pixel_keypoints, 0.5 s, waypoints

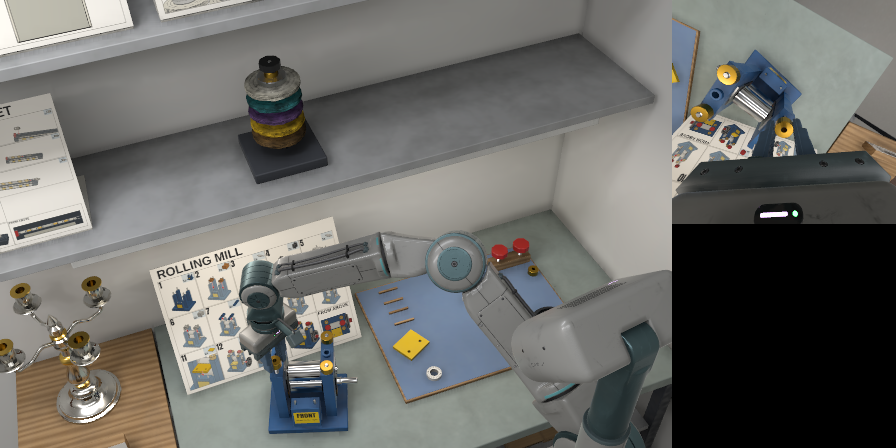R -122 272 1506, 6 73 68, -67 53 -52, 25. Base. Camera 1417, -6 -73 -68

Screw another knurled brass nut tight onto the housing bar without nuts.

R431650504442703500435711509 B500500500
